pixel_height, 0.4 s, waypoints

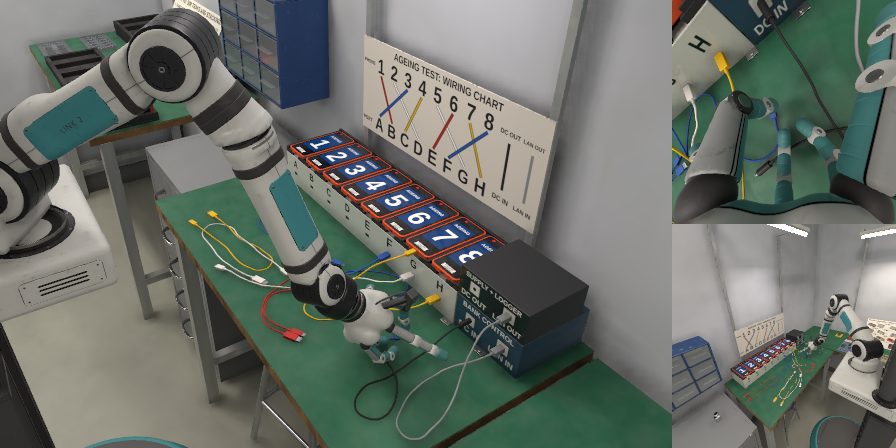R 103 825 826, 55 78 31, -65 63 -43, 33, tips 0 -24 146, 113 -37 129, 14 20 146, -14 20 147, -111 -36 131. Base. Camera 861, -1 57 82, 100 1 0

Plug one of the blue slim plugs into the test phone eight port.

R394335036505505499499i501500500m499500500r500499500l498499498
